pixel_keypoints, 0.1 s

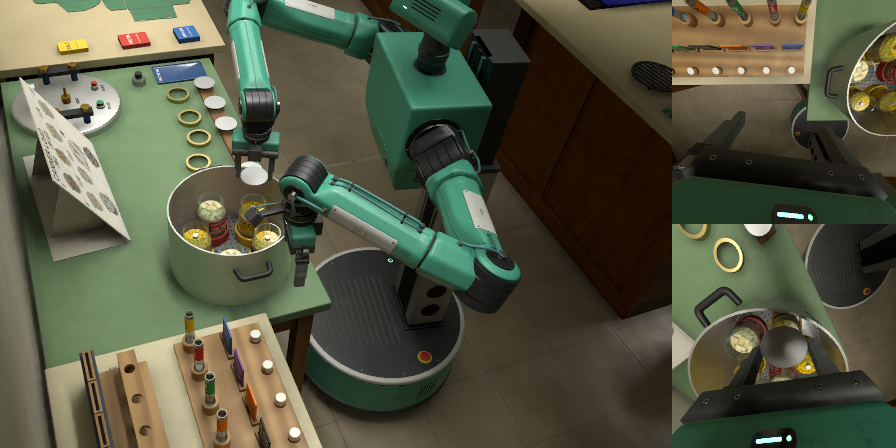R -202 -126 1730, -12 68 72, 99 7 10, 67. L -83 68 1393, -12 69 71, -21 -72 66, 110. Base. Camera 1392, 12 -69 -71

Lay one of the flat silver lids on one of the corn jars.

R420393514402446513433450512 L463485500452513500463585500 B500500500
